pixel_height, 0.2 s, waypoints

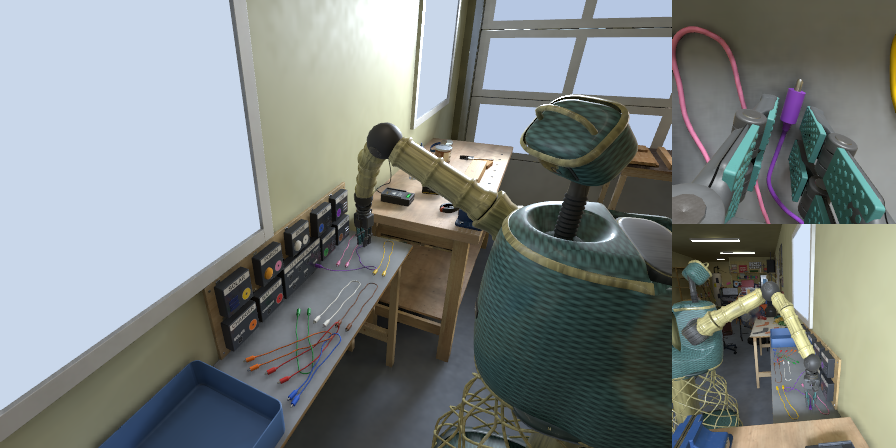R 113 914 1506, 3 100 2, 73 -1 -68, 22. Base. Camera 942, -1 48 88, 100 2 0

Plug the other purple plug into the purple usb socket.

R363241020500500500500 B500500500
